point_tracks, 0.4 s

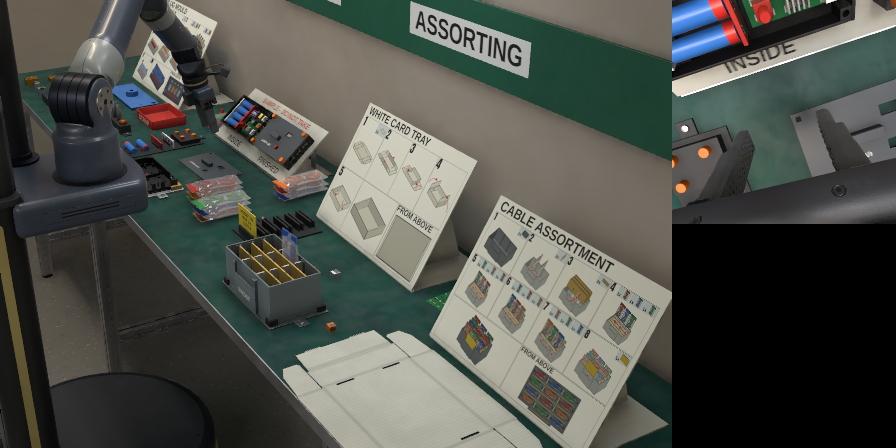R -351 -274 2654, 21 85 49, 49 34 -80, 59. Base. Camera 1000, 0 -90 -44
0: (196.4, 84.6, 2.595)
1: (203.1, 120.7, 2.685)
2: (213.9, 128.0, 2.622)
base: (0.000, 0.000, 0.000)

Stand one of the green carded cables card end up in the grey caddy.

0: (177.2, 83.6, 2.673)
1: (195.1, 112.2, 2.774)
2: (204.9, 119.6, 2.711)
